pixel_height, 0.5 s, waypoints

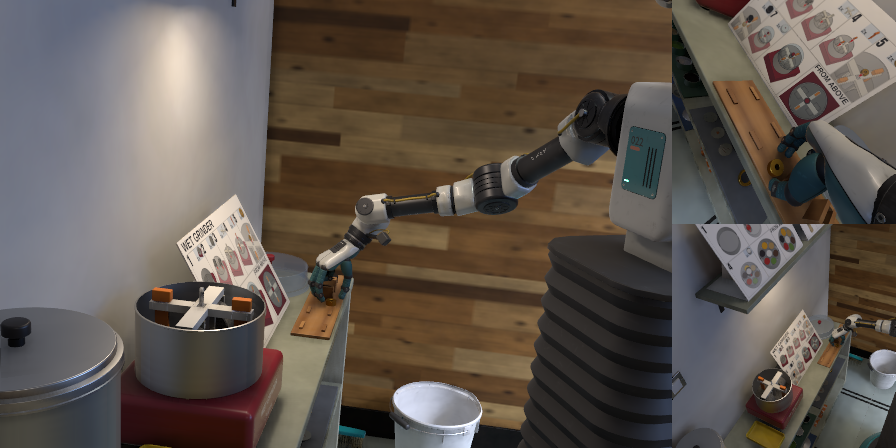R 40 659 1708, 0 100 0, -92 0 -38, 40, tips 15 20 124, 24 75 125, 6 74 125, -10 40 66, -21 39 60. Base. Camera 692, 2 27 96, 100 -8 0

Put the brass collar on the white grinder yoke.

R330298023500500500498t500502500i500498500m500498500r500501500l499500500 B500500500
